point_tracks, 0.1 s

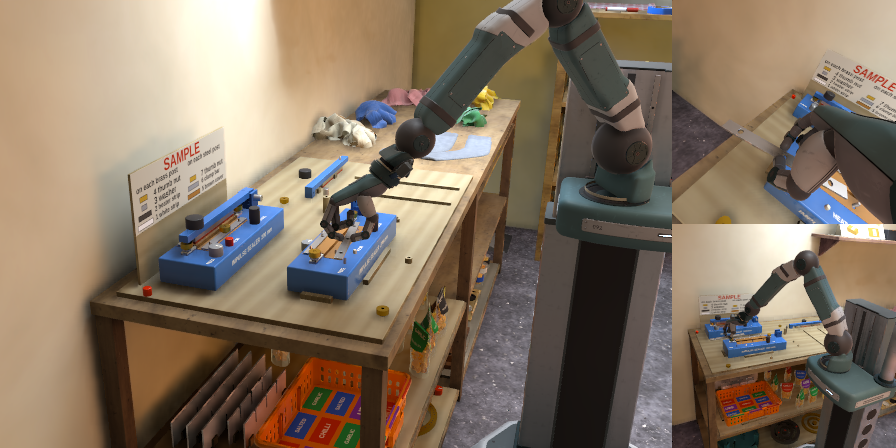R 20 36 1413, -8 100 5, -98 -8 17, 4, tips 19 32 107, 20 58 108, 6 45 62. Base. Camera 701, 1 -93 -37
0: (350.2, 179.1, 1.408)
1: (351.7, 242.7, 1.411)
2: (339.1, 241.6, 1.415)
3: (0.019, 0.032, 0.107)
4: (0.020, 0.058, 0.108)
5: (0.006, 0.045, 0.062)
base: (0.000, 0.000, 0.000)

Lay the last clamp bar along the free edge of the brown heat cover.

0: (350.3, 178.7, 1.434)
1: (350.1, 240.9, 1.439)
2: (340.0, 239.9, 1.443)
3: (0.020, 0.043, 0.102)
4: (0.021, 0.049, 0.103)
